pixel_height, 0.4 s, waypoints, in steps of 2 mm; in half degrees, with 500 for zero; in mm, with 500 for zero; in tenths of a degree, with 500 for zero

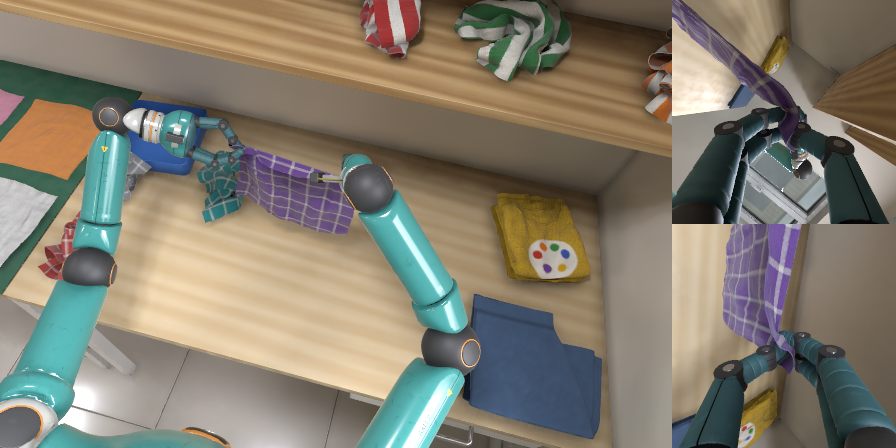R 71 722 569, -4 74 68, -1 -68 74, 0, tips 0 -5 143, 12 1 146, -12 1 145. L -153 720 624, 96 26 -6, 25 -81 53, 0, tips 0 2 141, 12 -6 145, -12 -2 144. Base. Camera 1842, 5 84 53, 100 -6 0

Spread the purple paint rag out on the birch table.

R357166551503502499500t500524485i500478487m500480489 L247141553506484500500t500480487i500519489m500515491 B500500500
